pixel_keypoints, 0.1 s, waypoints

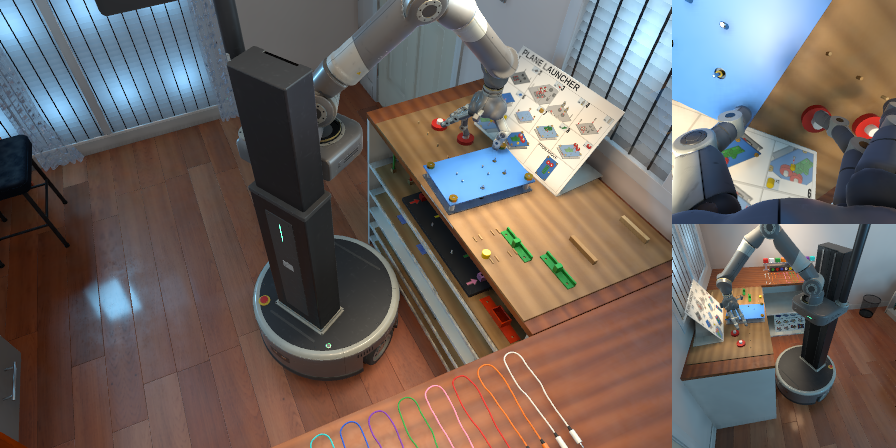R 479 -287 1636, 3 64 77, -77 -48 42, 86, tips 0 -57 175, 30 125 157, 0 52 178, -30 125 157. Base. Camera 1955, -5 -65 -76

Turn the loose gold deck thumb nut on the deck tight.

R652322504658375505631358502t500506500i500499501m500500500r500501500 B500500500
